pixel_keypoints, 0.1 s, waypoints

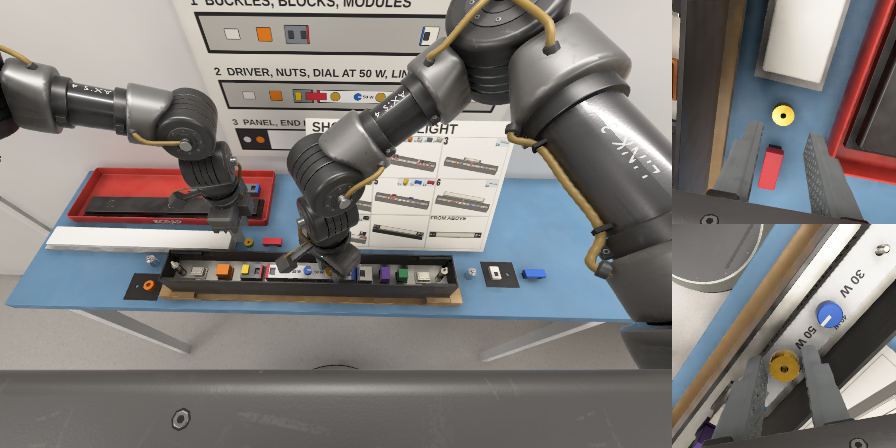R -12 95 609, 0 54 84, -75 -55 36, 28. L -216 12 672, 0 54 84, 3 -84 54, 32. Base. Head 0 57. Camera 1491, 0 -54 -84

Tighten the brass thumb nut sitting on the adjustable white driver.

R492524500501568512486564490 L389458499407492499403521499 B501500500 E503499
